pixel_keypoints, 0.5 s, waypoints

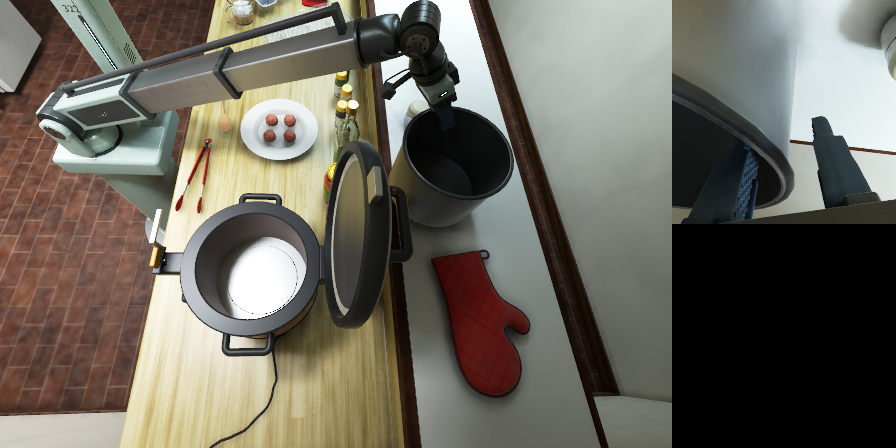R 242 -244 692, 46 39 80, -25 -81 53, 42. Camera 680, 8 -39 -92

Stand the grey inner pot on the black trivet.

R588212365613315361590269408
